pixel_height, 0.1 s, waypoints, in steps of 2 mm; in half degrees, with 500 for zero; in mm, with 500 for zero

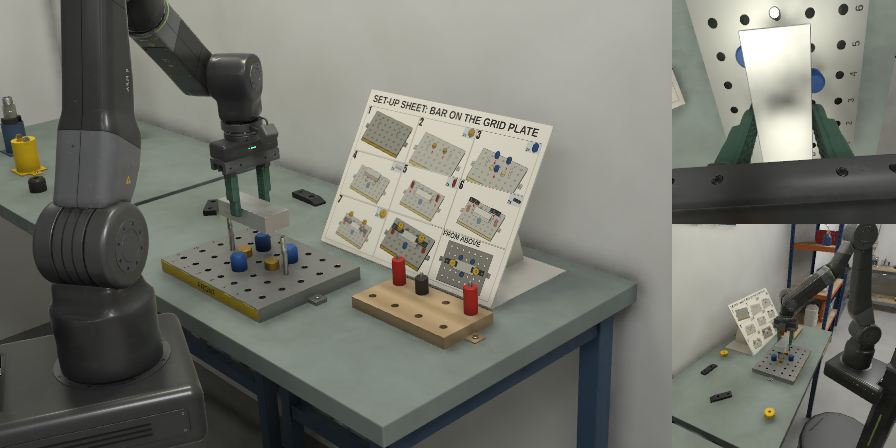R -186 556 1518, 0 100 0, -76 0 -64, 50. Camera 1547, -3 37 93, 100 7 0

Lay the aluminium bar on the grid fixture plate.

R250212488500499499490
